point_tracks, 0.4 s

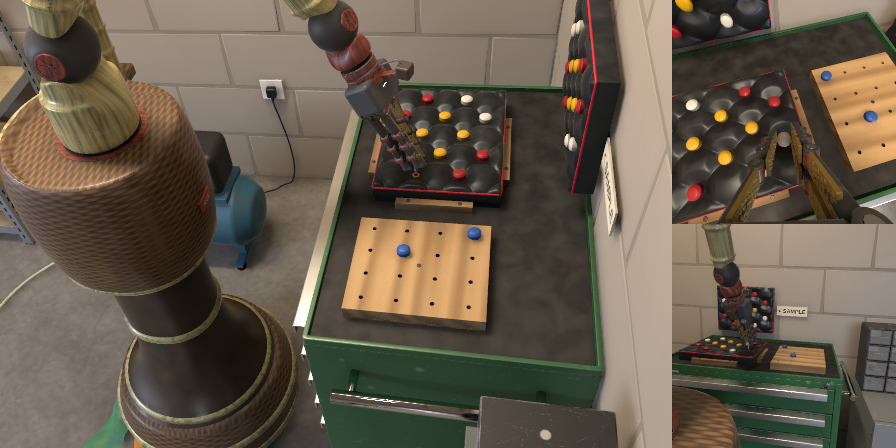R 142 -128 1227, 53 70 48, -41 71 -58, 22. Camera 899, -11 -66 -74
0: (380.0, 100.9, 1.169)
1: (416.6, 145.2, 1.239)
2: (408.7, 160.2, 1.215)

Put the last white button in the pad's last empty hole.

0: (379.5, 105.6, 1.177)
1: (413.8, 153.2, 1.240)
2: (410.1, 160.3, 1.229)
